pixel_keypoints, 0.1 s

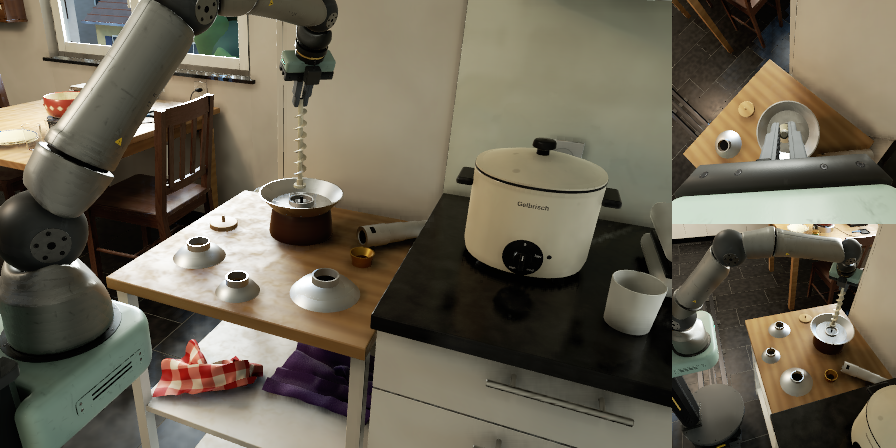R -83 -287 1212, -22 62 76, 92 -14 37, 11. Base. Camera 1411, 4 -91 -42

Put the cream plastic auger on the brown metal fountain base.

R475255501461322503470321499
